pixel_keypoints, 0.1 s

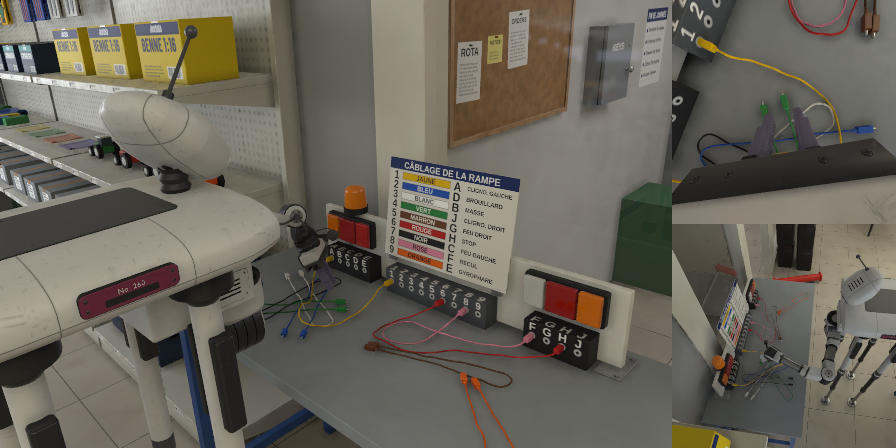R -15 167 1583, 46 85 24, -17 35 -92, 27. Base. Camera 800, -6 -94 -35

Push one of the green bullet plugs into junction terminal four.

R479551505499598506497609506 B500500500
